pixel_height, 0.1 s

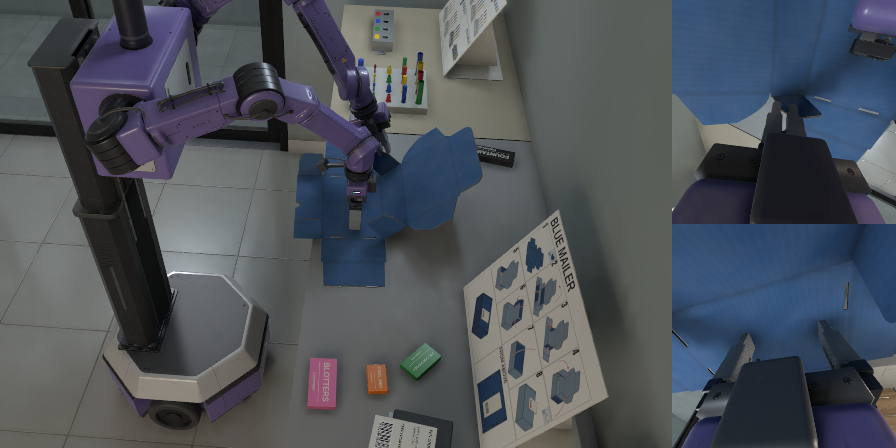R 70 1160 1197, 0 100 0, -7 0 -100, 94. L 141 1070 1339, 41 91 -3, -91 41 8, 11. Base. Camera 1175, 1 71 70, 100 -2 0

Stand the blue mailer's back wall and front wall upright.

R355211009500500500501 L375151089501499501502 B500500500
